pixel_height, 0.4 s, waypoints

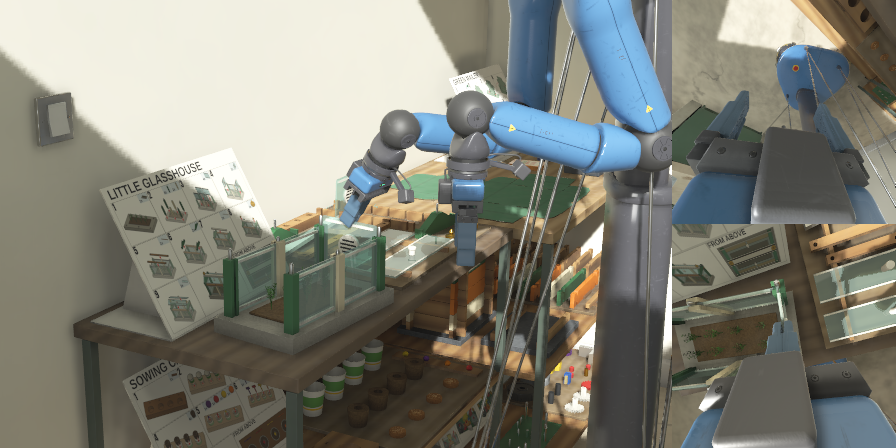R 31 569 2014, -41 86 30, 58 -1 82, 3. L 215 518 1655, 0 100 0, 8 0 100, 94. Base. Camera 734, 0 28 96, 100 -1 0

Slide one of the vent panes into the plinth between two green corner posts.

R348232135500500500497 L463248216 B500500500
